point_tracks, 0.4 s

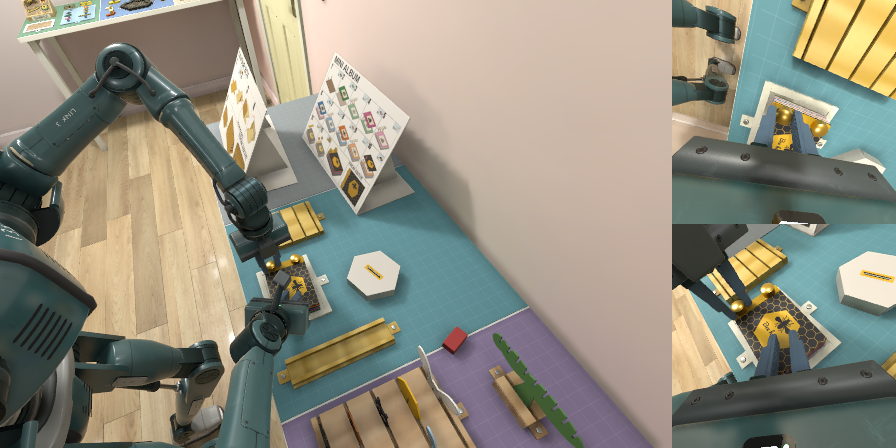R -92 152 755, 14 -16 98, 99 5 -14, 15. L -147 90 811, 7 66 75, 86 -42 29, 22. Base. Camera 711, -7 -66 -75
0: (273.0, 320.3, 0.638)
1: (282.7, 295.4, 0.758)
2: (299.1, 296.6, 0.753)
10: (256.8, 228.2, 0.722)
11: (277.9, 258.8, 0.817)
12: (260.9, 267.3, 0.805)
base: (0.000, 0.000, 0.000)

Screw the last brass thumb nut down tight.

0: (273.4, 321.1, 0.641)
1: (283.0, 296.7, 0.761)
2: (299.3, 298.0, 0.756)
10: (257.2, 228.6, 0.724)
11: (277.7, 263.8, 0.810)
12: (262.3, 262.7, 0.816)
